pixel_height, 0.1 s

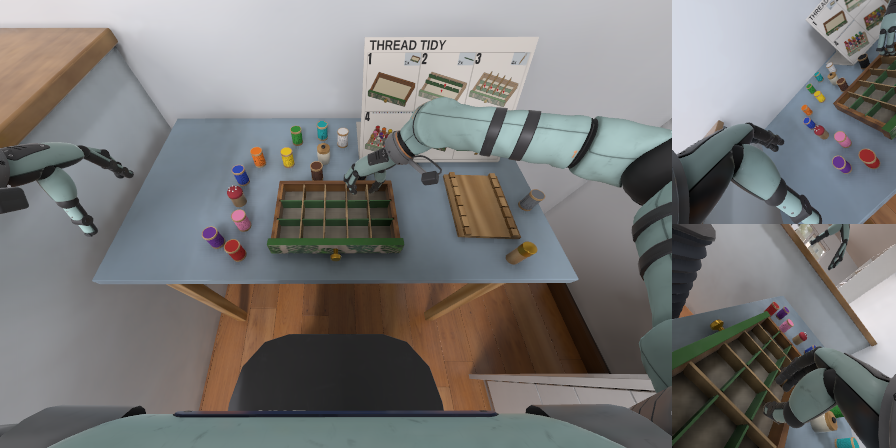R 62 437 356, -6 100 4, -100 -6 1, 25, tips 13 21 104, 18 58 105, 3 59 105. L -322 274 207, 0 100 0, 0 0 -100, 81, tips 13 10 103, 18 -89 104, 3 -89 105. Base. Head 0 52. Camera 533, 0 86 52, 100 0 0

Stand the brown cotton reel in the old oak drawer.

R347177097506509495521t500489500i500511500m500510500 L106197258500500500500 B500500500
